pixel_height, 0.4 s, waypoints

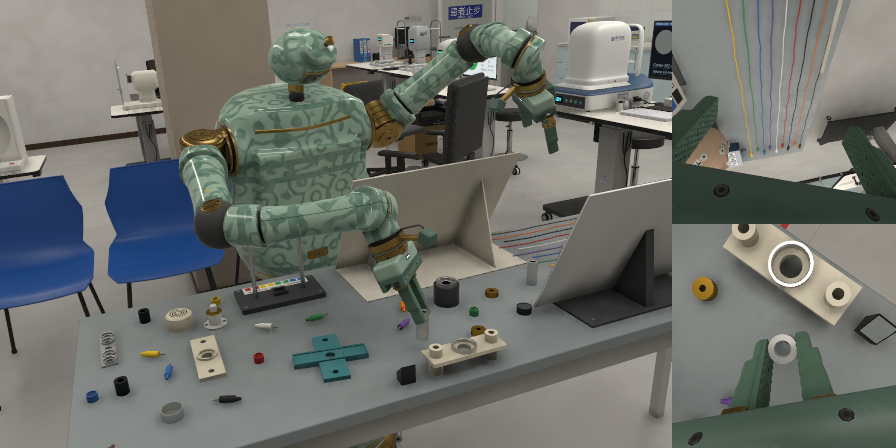R 118 523 949, 38 91 -18, -38 -2 -93, 22. L 432 290 1301, 31 88 36, -19 -31 93, 110. Base. Camera 603, -2 34 94, 100 7 0

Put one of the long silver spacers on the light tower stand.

R381266142496427524478 L538133313 B500500500
